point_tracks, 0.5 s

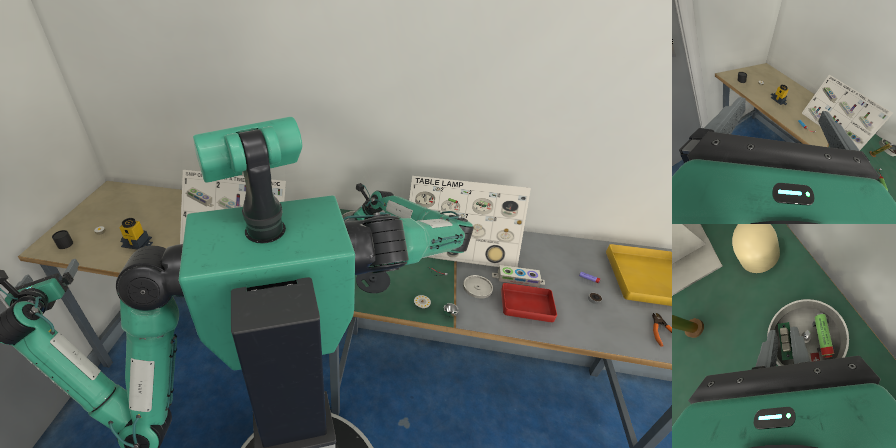R 60 -14 1736, -54 35 77, 57 -52 64, 20. L -734 124 1097, -24 -42 87, 94 -33 9, 110. Base. Camera 1945, -2 -78 -62
0: (367.5, 208.5, 1.644)
1: (347.1, 222.0, 1.723)
2: (352.4, 217.0, 1.749)
10: (32.2, 298.1, 0.992)
11: (75.2, 262.6, 1.103)
12: (24.6, 279.9, 1.091)
base: (0.000, 0.000, 0.000)

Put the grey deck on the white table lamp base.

0: (373.1, 211.5, 1.559)
1: (350.0, 228.1, 1.631)
2: (361.5, 218.2, 1.677)
10: (32.1, 298.2, 0.992)
11: (75.1, 262.6, 1.103)
12: (24.6, 279.9, 1.091)
